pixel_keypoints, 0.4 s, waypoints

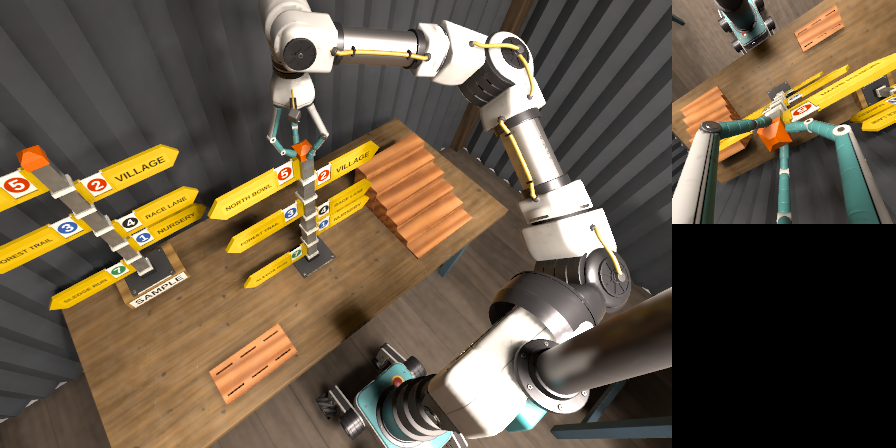R -87 -163 777, -3 53 85, -92 -35 18, 30, tips 0 -27 199, 8 4 195, -23 14 199. Base. Camera 1104, 3 -53 -84

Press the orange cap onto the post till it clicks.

R457326500472397499449385501t500495500i506504501m495503500 B500501500
